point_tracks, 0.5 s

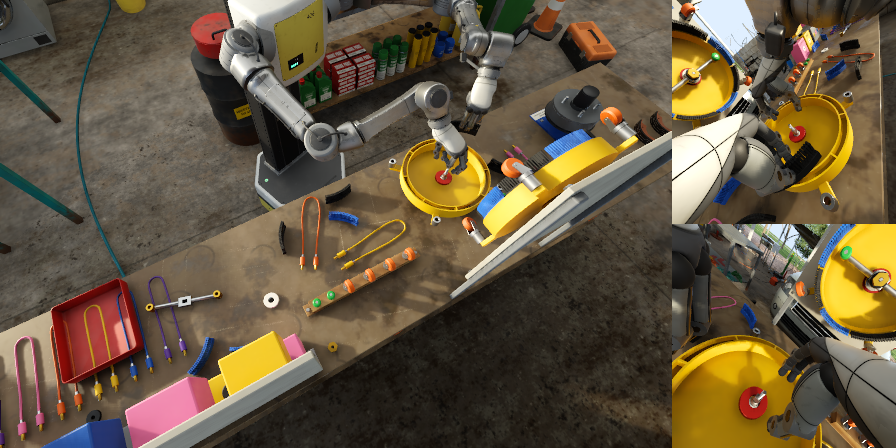R 361 -202 1071, 2 46 89, 68 65 -35, 59, tips 12 13 134, 26 89 136, 7 88 135, -11 45 69. L 437 -342 1114, 0 46 89, 24 -86 45, 5, tips 17 -41 134, 26 -63 135, 7 -61 136, -11 -47 60. Base. Camera 1024, 0 -44 -90
0: (457.2, 135.2, 0.965)
1: (436.5, 153.9, 1.085)
2: (455.7, 168.0, 1.057)
3: (0.012, 0.013, 0.134)
4: (0.026, 0.089, 0.136)
5: (0.007, 0.088, 0.135)
6: (-0.011, 0.045, 0.069)
10: (478.0, 93.0, 1.008)
11: (464.5, 119.3, 1.120)
12: (464.0, 124.5, 1.109)
13: (0.017, -0.041, 0.134)
14: (0.026, -0.063, 0.135)
15: (0.007, -0.061, 0.136)
16: (-0.011, -0.047, 0.060)
base: (0.000, 0.000, 0.000)

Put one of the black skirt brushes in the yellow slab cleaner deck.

0: (412.9, 142.4, 0.960)
1: (397.2, 159.5, 1.082)
2: (414.0, 174.9, 1.053)
4: (0.026, 0.088, 0.136)
5: (0.007, 0.087, 0.135)
6: (-0.011, 0.043, 0.071)
10: (472.1, 96.6, 1.010)
11: (459.3, 123.0, 1.120)
12: (458.2, 127.2, 1.111)
13: (0.018, -0.060, 0.127)
14: (0.024, -0.054, 0.132)
15: (0.006, -0.050, 0.130)
